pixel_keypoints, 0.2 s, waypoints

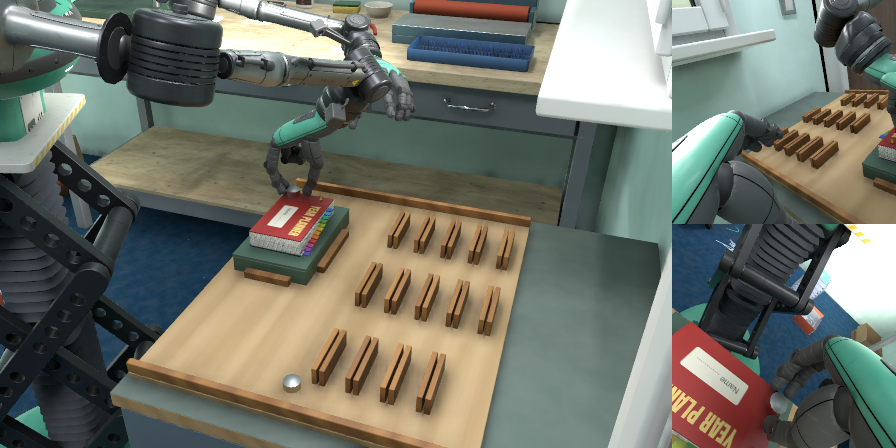R -67 -62 1059, -3 85 53, -96 -16 21, 25, tips 15 27 124, 24 66 126, 6 67 125, -10 40 66, -21 39 59. L 66 -193 1177, -10 99 -12, -58 4 81, 96, tips 15 12 123, 21 -106 124, 4 -106 125, -13 -107 122, -28 -104 102. Base. Camera 580, 0 -86 -52

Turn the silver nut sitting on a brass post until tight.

R458341499469445500447440499t501504499i499497499m500498499r500500500l500500499 L542247500
